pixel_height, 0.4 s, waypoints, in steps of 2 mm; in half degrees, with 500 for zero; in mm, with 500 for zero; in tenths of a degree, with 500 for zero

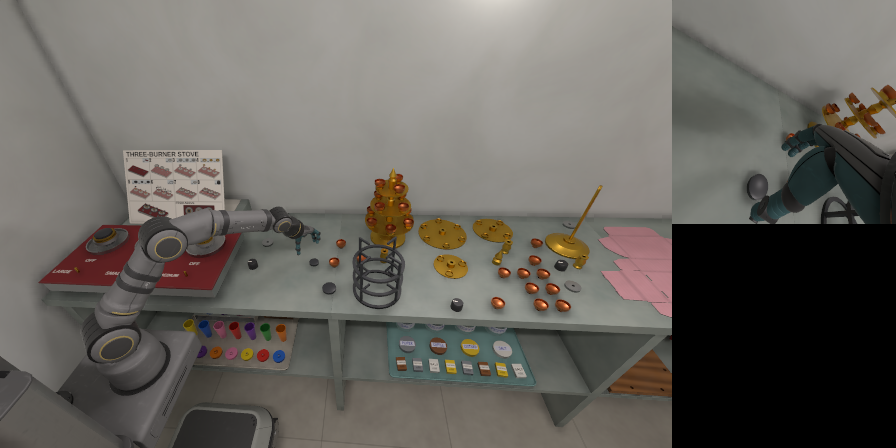R -136 727 809, -1 100 0, 66 1 75, 72, tips 13 -3 105, 18 81 105, 3 82 105. Base. Camera 1678, -3 61 79, 100 4 0

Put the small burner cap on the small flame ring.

R313255451500502500501t500499500i500500500 B500500500
